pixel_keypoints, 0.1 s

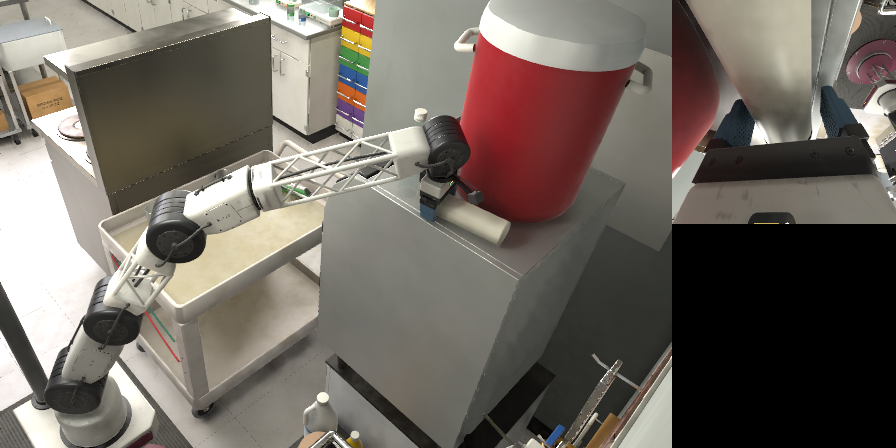R 246 -51 1326, 7 64 76, -61 63 -48, 82. Camera 2343, 6 -76 -65

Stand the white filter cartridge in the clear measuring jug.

R604414500607455493593479507
